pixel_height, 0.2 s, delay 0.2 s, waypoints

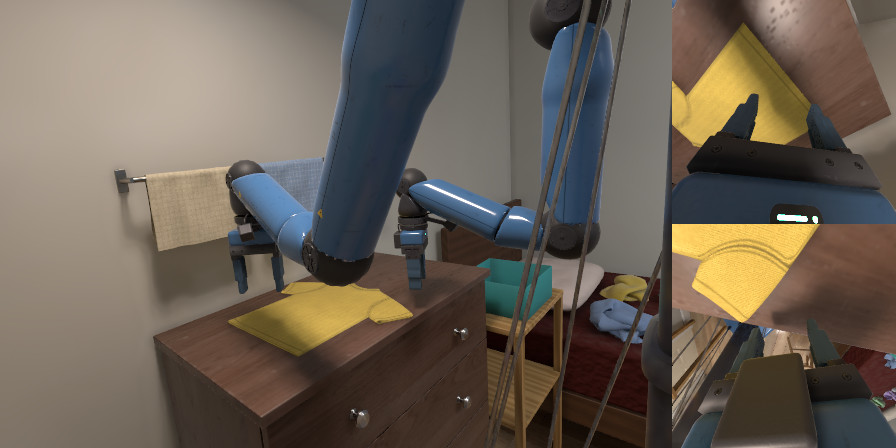R 164 305 856, 1 100 0, 34 0 94, 63. L -182 251 755, 0 100 1, -99 0 11, 68. Base. Camera 558, -2 18 98, 100 10 0

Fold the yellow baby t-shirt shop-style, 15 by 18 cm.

R412280254500484500492 L267293292499532500493 B500500500
